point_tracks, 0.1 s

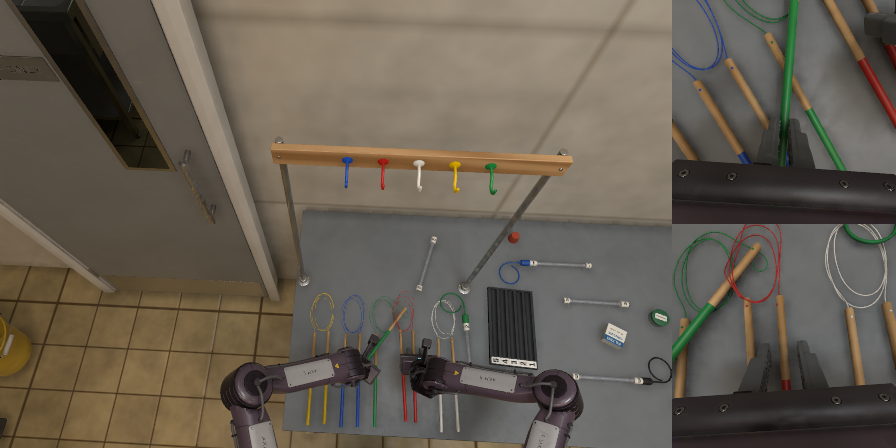R 249 404 1486, 2 -13 99, 100 4 -2, 28. L 88 433 1456, 19 22 96, 79 55 -28, 9. Base. Camera 1533, 0 -45 -89
0: (419.7, 367.5, 1.367)
1: (406.2, 350.6, 1.486)
2: (421.4, 351.3, 1.485)
10: (358.2, 365.5, 1.341)
11: (367.3, 365.6, 1.452)
12: (359.8, 359.8, 1.460)
base: (0.000, 0.000, 0.000)

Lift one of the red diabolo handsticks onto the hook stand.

0: (419.3, 367.9, 1.375)
1: (405.9, 351.0, 1.494)
2: (421.0, 351.7, 1.493)
10: (358.2, 365.5, 1.341)
11: (366.2, 364.7, 1.454)
12: (360.9, 360.7, 1.459)
